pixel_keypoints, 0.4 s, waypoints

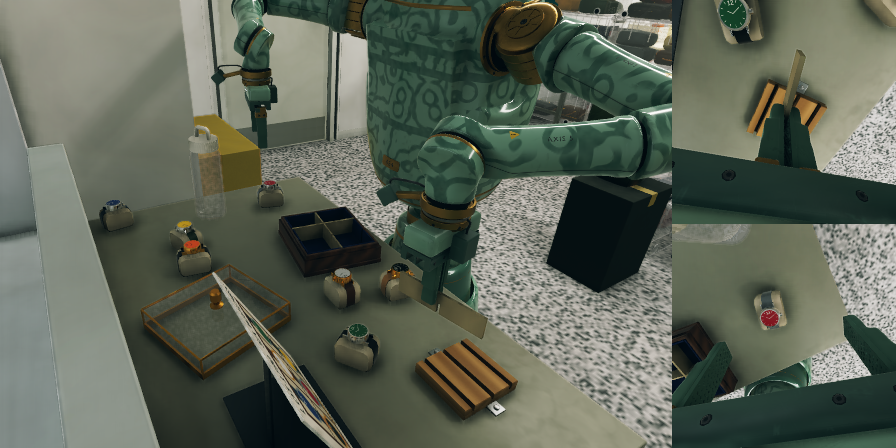R -184 -215 1109, -3 87 50, -27 -49 83, 110. L 137 98 659, -4 87 49, 72 -32 61, 3. Base. Camera 539, 3 -87 -49

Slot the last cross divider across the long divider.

R420289500 L556433639551530627548539628 B500500500
